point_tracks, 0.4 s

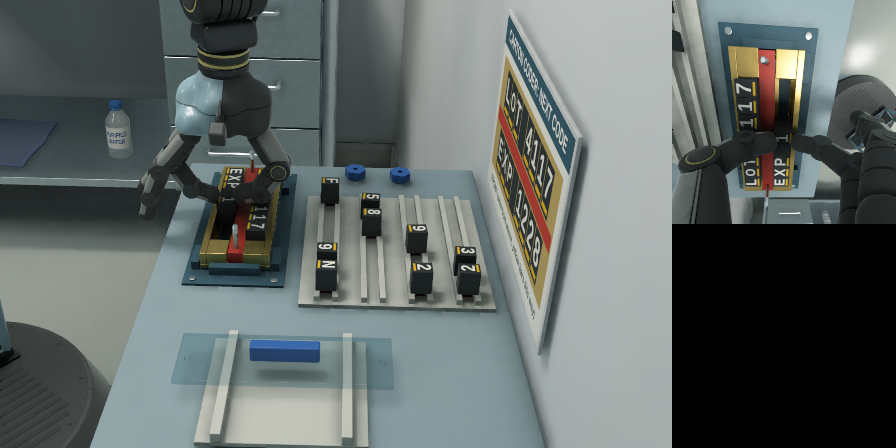R -140 -32 1067, -5 84 54, -100 -6 -1, 16, tips 0 -21 158, 30 94 176, 0 18 161, -30 108 171. Base. Camera 572, 2 -85 -52
0: (223.7, 112.1, 1.002)
1: (239.4, 198.6, 1.067)
2: (211.2, 196.9, 1.066)
3: (0.000, -0.021, 0.158)
4: (0.030, 0.094, 0.176)
5: (0.000, 0.018, 0.161)
6: (-0.030, 0.108, 0.171)
base: (0.000, 0.000, 0.000)

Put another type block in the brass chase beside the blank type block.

0: (224.0, 111.1, 1.001)
1: (238.3, 197.6, 1.066)
2: (212.6, 196.1, 1.066)
5: (0.000, 0.018, 0.160)
6: (-0.030, 0.109, 0.170)
